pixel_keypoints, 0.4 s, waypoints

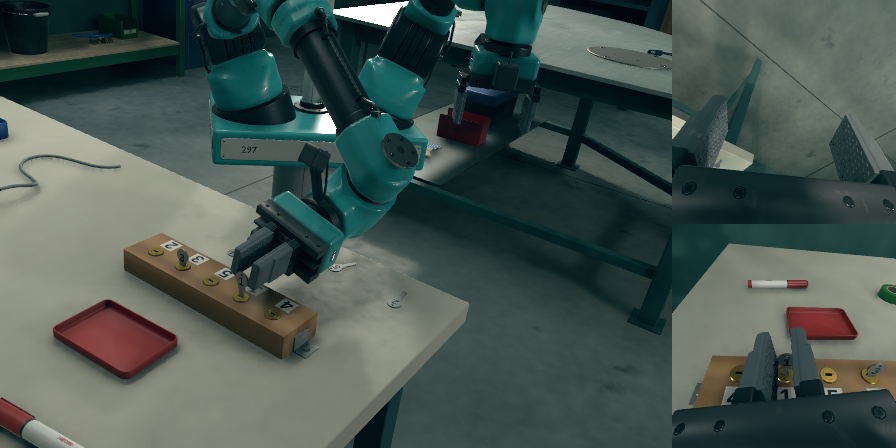R -92 45 701, -61 41 -68, -75 -57 33, 16. L 242 -166 1005, -12 88 45, 99 14 -1, 94. Camera 1289, 12 -88 -45

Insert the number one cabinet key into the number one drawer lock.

R484489488422583506404560502 L671225500
